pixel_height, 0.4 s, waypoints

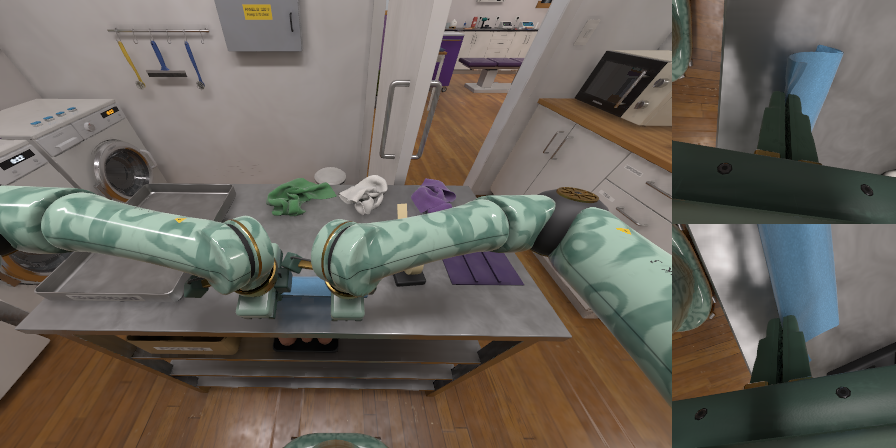R 16 411 212, -1 97 26, 0 -26 97, 2. L -118 411 215, 0 97 26, 0 -26 97, 2. Base. Head 0 45. Camera 478, 0 71 71, 100 0 0

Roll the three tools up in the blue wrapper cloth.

R343309036506501500498 L276308036506500500498 B500500500 E500500
